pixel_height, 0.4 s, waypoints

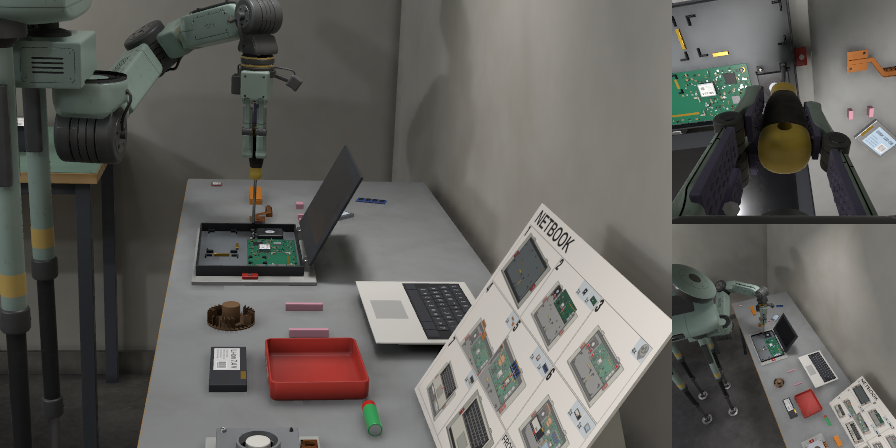R -138 406 1933, 0 100 0, 5 0 100, 31. Base. Camera 592, 1 28 96, 100 -4 0

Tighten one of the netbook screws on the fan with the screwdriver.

R255146184500568500491 B500500500
